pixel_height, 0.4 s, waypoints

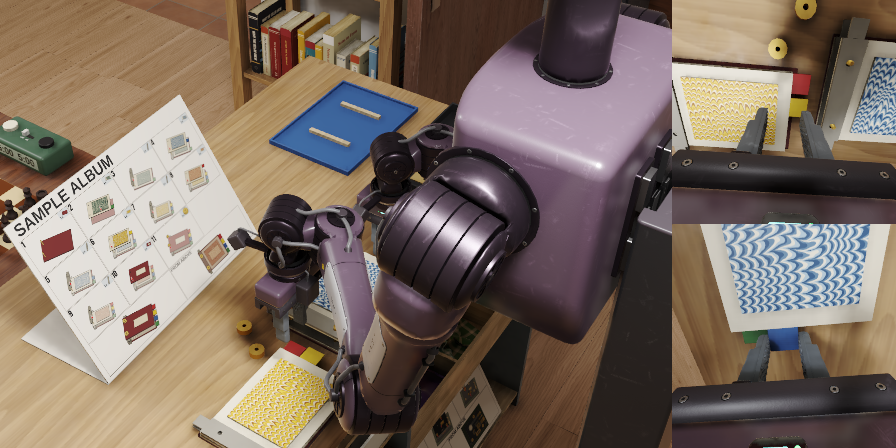R 90 1162 1271, 0 100 0, -83 0 56, 31. L -73 1106 1040, 0 100 0, 56 0 83, 35. Base. Camera 1204, 0 65 76, 100 0 0

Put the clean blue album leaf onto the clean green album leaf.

R387256027500500500469 L291324097500500500500 B500500500
